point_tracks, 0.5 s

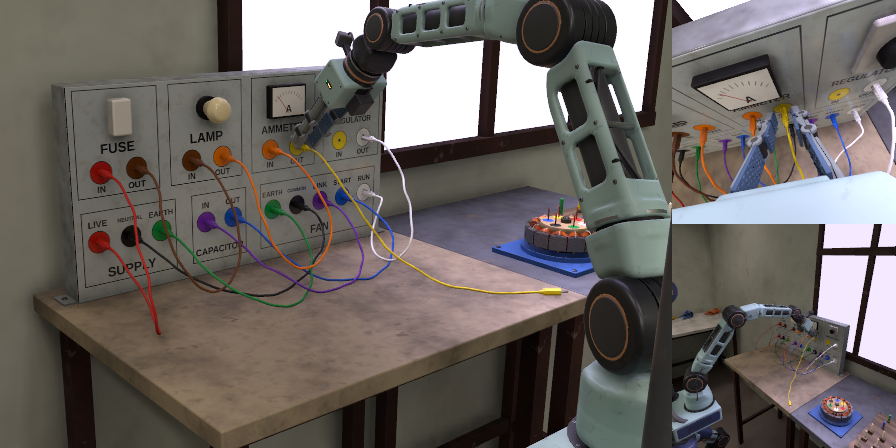R -48 -156 1535, -48 51 71, 76 -16 63, 27. Base. Camera 504, 2 -96 -28
0: (340.5, 93.5, 1.450)
1: (297.3, 136.4, 1.521)
2: (317.9, 133.7, 1.550)
base: (0.000, 0.000, 0.000)

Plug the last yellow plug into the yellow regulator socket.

0: (360.8, 81.6, 1.395)
1: (323.7, 125.9, 1.481)
2: (347.9, 124.4, 1.501)
